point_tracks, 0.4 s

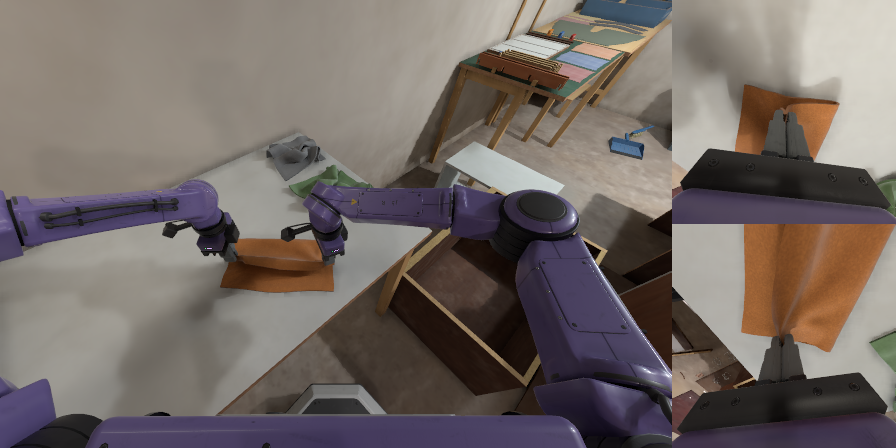R -20 90 658, 0 62 78, -38 -72 57, 5. L -280 83 663, 0 62 78, 0 -78 62, 6. Base. Head 0 52. Camera 1427, 0 -62 -78
0: (326.1, 230.0, 0.564)
1: (329.0, 261.2, 0.651)
2: (325.5, 253.5, 0.666)
10: (212.2, 226.7, 0.569)
11: (230.8, 250.2, 0.671)
12: (228.3, 258.5, 0.655)
base: (0.000, 0.000, 0.000)
head: (-0.001, 0.901)

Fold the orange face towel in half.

0: (326.2, 245.5, 0.570)
1: (329.2, 274.8, 0.655)
2: (325.5, 266.4, 0.671)
10: (213.5, 242.5, 0.575)
11: (231.9, 263.2, 0.677)
12: (229.3, 272.3, 0.660)
head: (0.000, 0.901)
